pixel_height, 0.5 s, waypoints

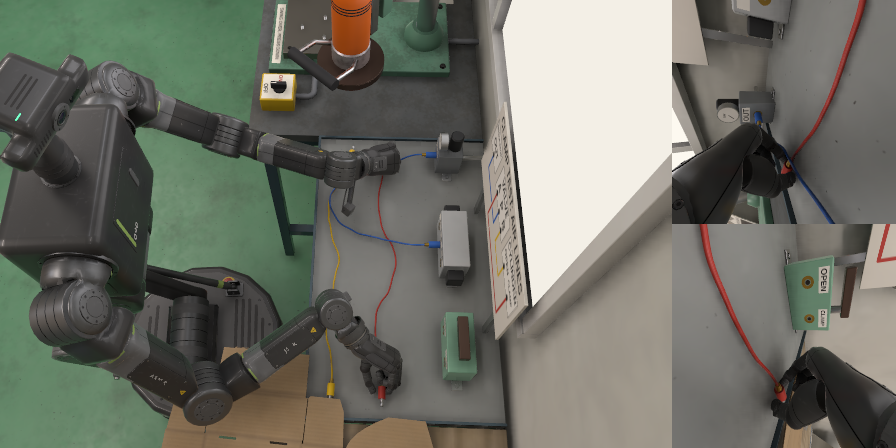R 77 1313 242, -3 72 -70, 100 0 -4, 10, tips 15 29 124, 15 64 126, 6 43 74, -10 41 66, -22 39 59. L 100 1312 818, 2 72 69, -100 0 3, 4, tips 15 -34 125, 15 -62 126, 7 -44 74, -10 -40 66, -22 -39 60. Base. Camera 1326, -1 90 44, 100 1 0

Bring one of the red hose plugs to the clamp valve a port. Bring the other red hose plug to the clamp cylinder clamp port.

R381383025500498500490t500505501i501491500m500500500r500500499l500500500 L383159024500504500496t502482494i503518494m500500496r500500496l501499497 B500500500
